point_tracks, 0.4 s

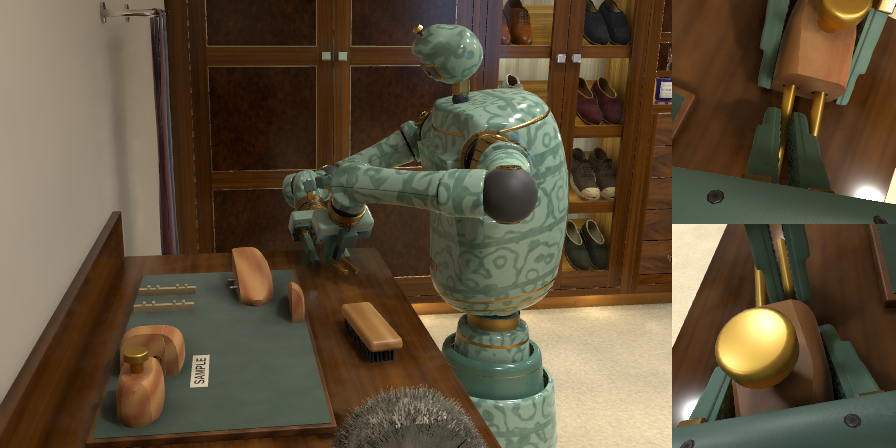R -12 69 1559, 30 71 -64, -94 9 -34, 55. L -8 63 1509, -19 66 73, 93 -10 34, 8. Base. Camera 499, 1 -96 -27
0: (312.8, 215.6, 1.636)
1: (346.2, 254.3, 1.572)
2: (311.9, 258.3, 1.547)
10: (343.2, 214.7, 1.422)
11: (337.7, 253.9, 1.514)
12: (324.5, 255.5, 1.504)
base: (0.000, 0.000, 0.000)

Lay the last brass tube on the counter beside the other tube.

0: (312.9, 215.8, 1.636)
1: (344.1, 254.9, 1.570)
2: (314.3, 258.3, 1.548)
10: (342.4, 214.9, 1.426)
11: (335.1, 254.1, 1.517)
12: (325.7, 255.3, 1.510)
